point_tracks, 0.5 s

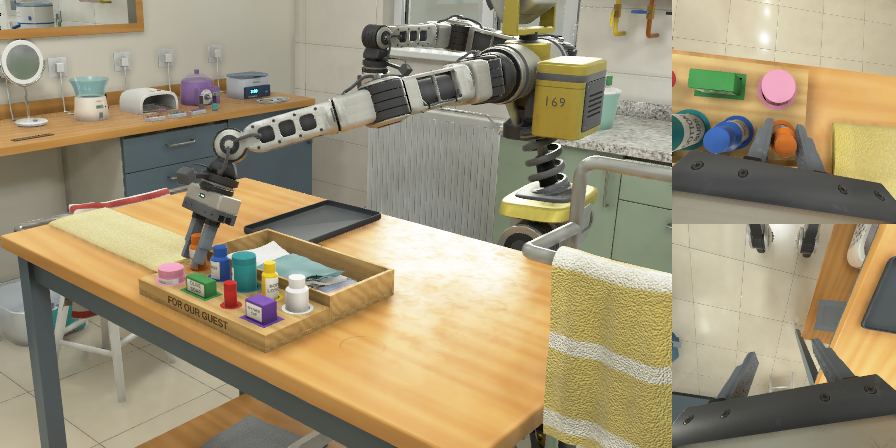R 100 -272 2046, -1 95 30, -29 29 -91, 75. L -257 55 1427, -33 94 3, -64 -25 73, 30. Base. Camera 553, 1 -95 -31
0: (374.8, 71.5, 2.010)
1: (378.0, 115.3, 2.090)
2: (369.0, 121.3, 2.003)
10: (214.5, 190.8, 1.423)
11: (186.2, 249.7, 1.445)
12: (200.1, 257.2, 1.409)
base: (0.000, 0.000, 0.000)

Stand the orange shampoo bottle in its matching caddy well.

0: (374.7, 71.5, 2.010)
1: (377.9, 115.3, 2.089)
2: (368.9, 121.3, 2.003)
10: (214.5, 191.3, 1.423)
11: (184.6, 249.3, 1.450)
12: (201.8, 258.7, 1.405)
